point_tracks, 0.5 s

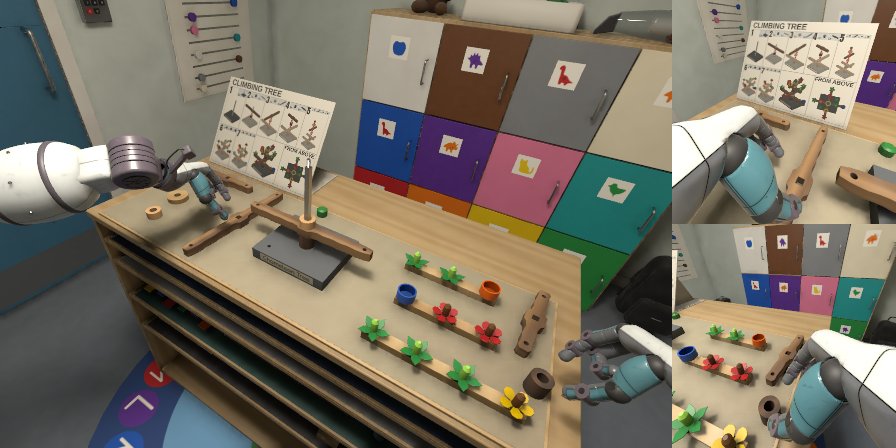R 381 238 544, -54 53 66, 43 -51 75, 31, tips 22 23 153, 22 93 155, 8 54 93. L -291 -52 875, 46 65 60, 18 59 -79, 40, tips 21 -16 153, 22 -100 155, 9 -54 92. Base. Camera 572, 7 -80 -59
0: (659.2, 350.3, 0.465)
1: (573.5, 384.5, 0.525)
2: (570.4, 358.3, 0.563)
3: (0.022, 0.023, 0.153)
4: (0.022, 0.093, 0.155)
5: (0.008, 0.054, 0.093)
10: (189.2, 168.0, 0.803)
11: (221.6, 209.4, 0.851)
12: (223.6, 196.7, 0.899)
13: (0.021, -0.016, 0.153)
14: (0.022, -0.100, 0.155)
15: (0.009, -0.054, 0.092)
base: (0.000, 0.000, 0.000)

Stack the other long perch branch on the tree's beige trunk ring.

0: (659.2, 350.2, 0.465)
1: (573.5, 384.5, 0.525)
2: (570.4, 358.2, 0.563)
4: (0.022, 0.093, 0.154)
5: (0.008, 0.054, 0.094)
10: (201.2, 179.9, 0.825)
11: (232.3, 219.2, 0.874)
12: (233.4, 206.8, 0.919)
13: (0.021, -0.020, 0.153)
14: (0.021, -0.097, 0.155)
